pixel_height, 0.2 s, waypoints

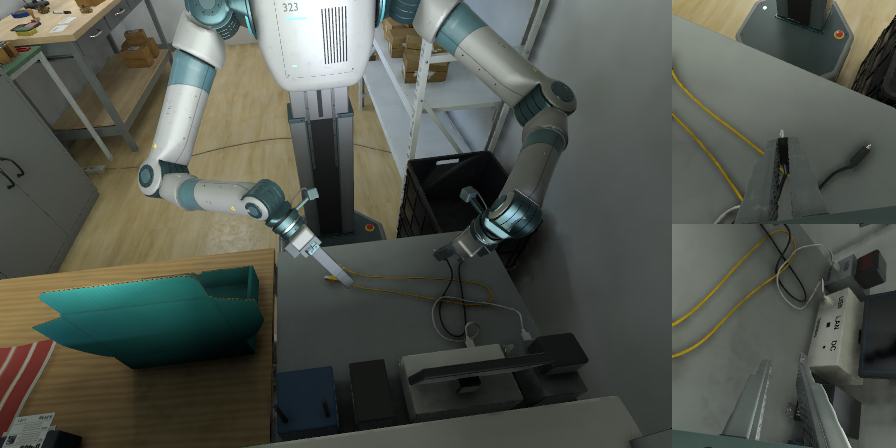R -8 650 410, 65 67 -36, 24 -63 -74, 28. L 241 698 510, -28 90 33, 76 0 65, 11. Base. Camera 788, -4 74 67, 100 5 0

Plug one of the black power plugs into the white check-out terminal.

R341278137507512495500 L438257095500473501489 B500500500
